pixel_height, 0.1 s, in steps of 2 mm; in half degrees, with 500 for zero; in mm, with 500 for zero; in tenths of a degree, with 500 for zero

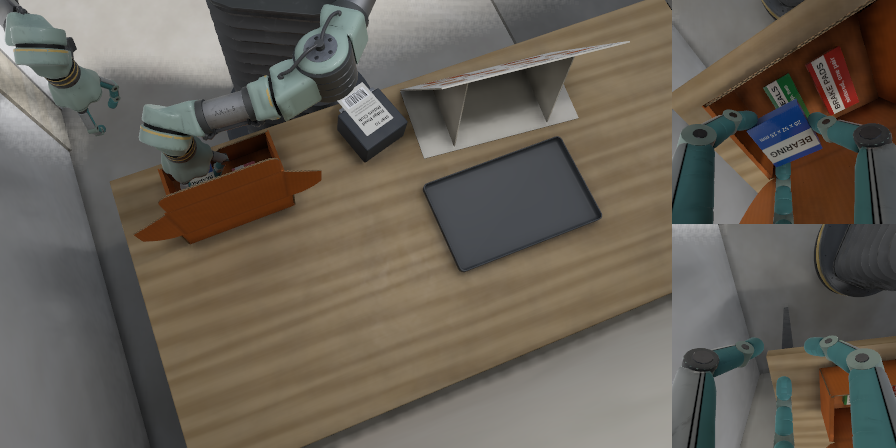R -475 1010 517, -1 100 1, 96 1 -29, 50, tips 0 -33 146, 29 16 146, -29 17 147. L -258 1030 384, 0 100 1, 93 0 38, 61, tips 0 36 146, 34 -20 147, -34 -20 146. Base. Camera 1956, 2 96 27, 100 -2 0

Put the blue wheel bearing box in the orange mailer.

R097112473500500500501t500500500i500500500m500500499 L206189438500500500485t500493498i480506494m521506494 B500500500
